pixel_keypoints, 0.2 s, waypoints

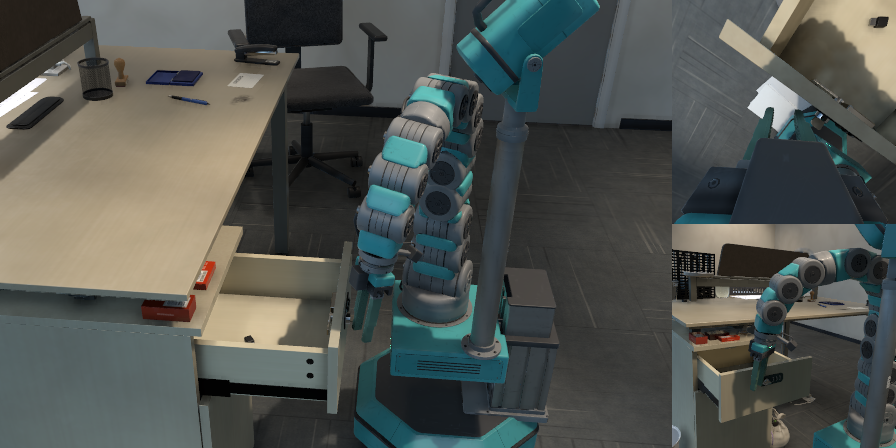R 49 197 1357, -16 89 43, -42 -45 79, 29. Camera 1450, 2 -87 -49

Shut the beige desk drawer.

R537573500
